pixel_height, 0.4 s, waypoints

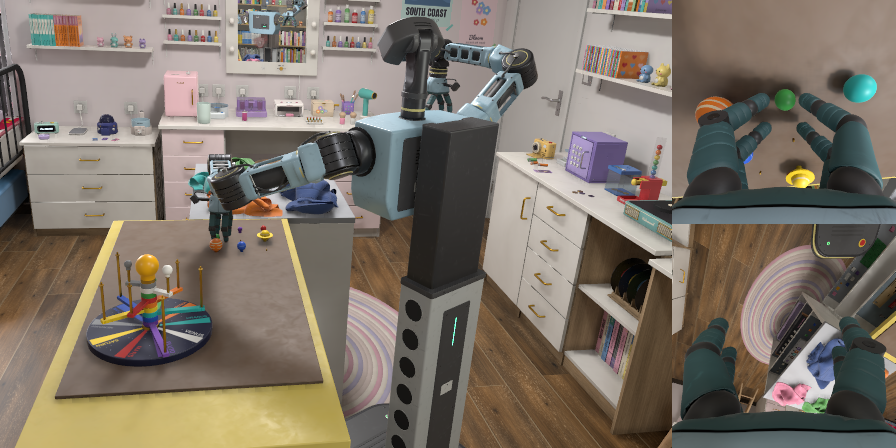R 351 394 2089, 0 100 0, -76 0 -65, 112, tips 19 -66 131, 19 66 131, -19 66 131, -19 -66 131. L -314 731 1771, 1 100 0, 1 0 100, 29, tips 19 23 131, 19 -23 131, -19 -23 131, -19 23 131. Base. Camera 766, 2 36 93, 100 -5 0

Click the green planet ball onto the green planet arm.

R432116371i500500500m500500500 L221234032500500500494t500495500i500504500m500506500r500494500 B500500500
